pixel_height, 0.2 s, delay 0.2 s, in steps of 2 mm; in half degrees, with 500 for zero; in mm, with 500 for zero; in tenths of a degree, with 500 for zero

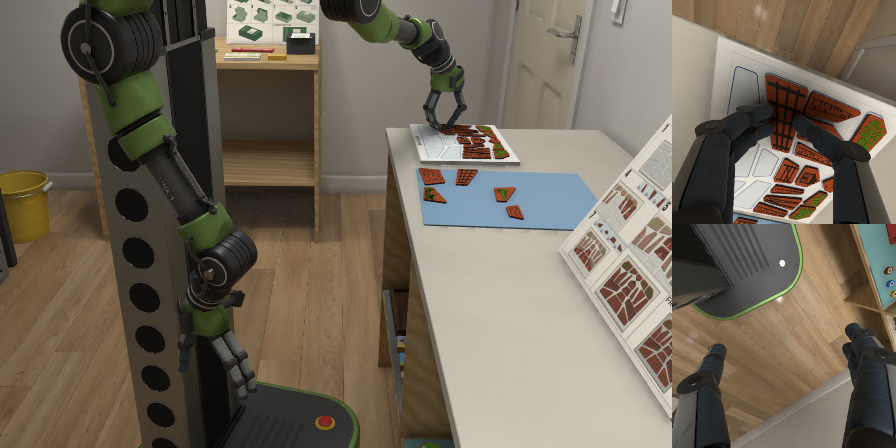R -198 696 858, 9 99 -12, 82 -14 -56, 126, tips 0 -75 146, 12 74 147, -12 74 147. L 296 493 1667, 0 100 0, 97 0 25, 21, tips 0 18 144, 12 -21 146, -12 -18 146. Base. Camera 1347, 0 43 90, 100 -1 0

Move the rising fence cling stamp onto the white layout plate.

R212375325500500500500i500500500m500500500 L443123425500500500498t500500500i500501500m500500500 B500500500
